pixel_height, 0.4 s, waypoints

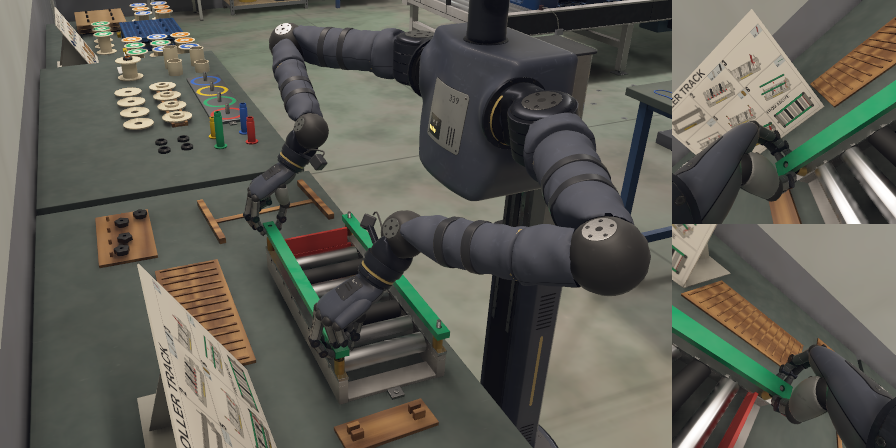R -153 717 1283, 0 100 -1, -94 0 -34, 19, tips 15 30 124, 24 64 125, 6 65 125, -10 43 56, -22 41 51. L -7 718 883, 0 100 0, 94 0 34, 19, tips 15 -30 124, 24 -64 125, 6 -64 125, -10 -43 56, -22 -42 51. Base. Camera 830, -1 49 87, 100 2 0

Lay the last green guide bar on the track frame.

R269228107500500500485t502513497i499494498m500494498r500500500l500500500 L338347106500500500485t501487496i499506498m500507497r500500500l500500500 B500500500
